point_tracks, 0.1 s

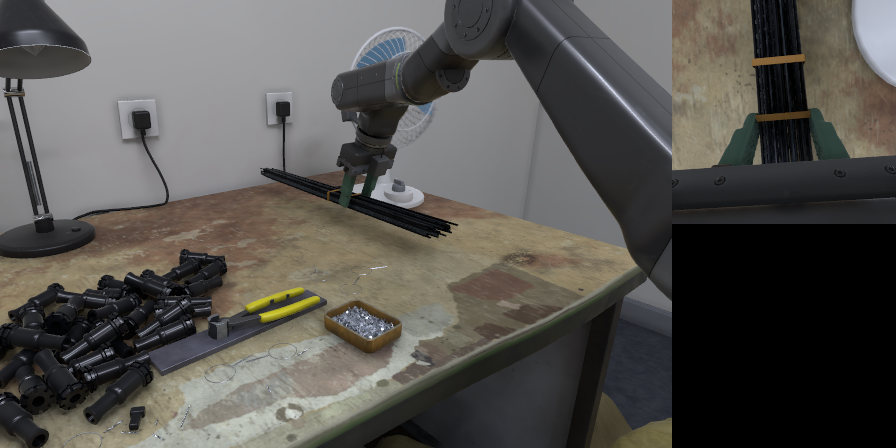R 40 -54 1006, -22 80 56, 77 -21 61, 48. Camera 347, 1 -94 -33
0: (369.6, 144.8, 0.939)
1: (341.8, 199.6, 0.985)
2: (366.4, 193.8, 1.027)

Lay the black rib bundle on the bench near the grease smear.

0: (369.8, 144.4, 0.938)
1: (343.6, 198.7, 0.988)
2: (364.7, 193.6, 1.023)
